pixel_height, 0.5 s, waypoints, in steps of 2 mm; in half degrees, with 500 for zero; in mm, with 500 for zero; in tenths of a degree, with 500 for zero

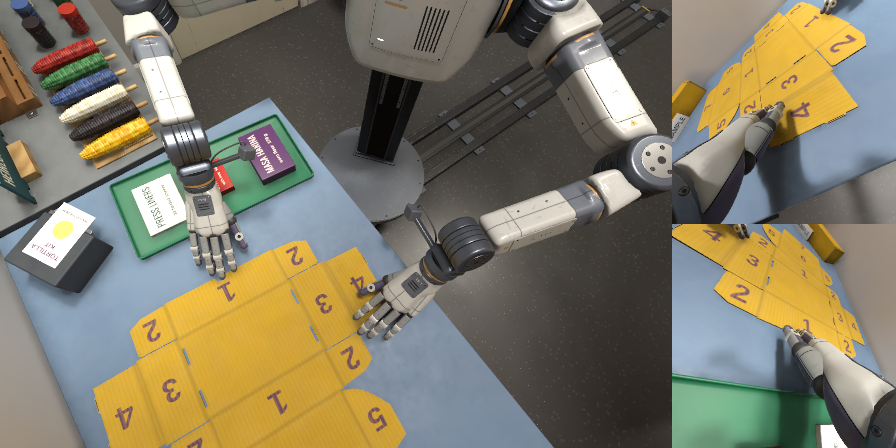R -209 742 271, -2 100 7, 19 7 -98, 31, tips 56 104 75, 27 144 97, 1 155 100, -18 145 98, -40 122 85. L 161 742 132, 6 100 4, 78 -7 62, 31, tips 55 -104 75, 27 -144 97, -1 -155 100, -17 -145 97, -40 -122 85. Base. Camera 1537, 5 93 36, 100 -5 0

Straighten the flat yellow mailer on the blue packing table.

R236201396502475500498t500500500i500499501m508495506r500500500l500500500 L400283396501508499498t500500500i500499498m511504506r499500500l500500500 B500500500
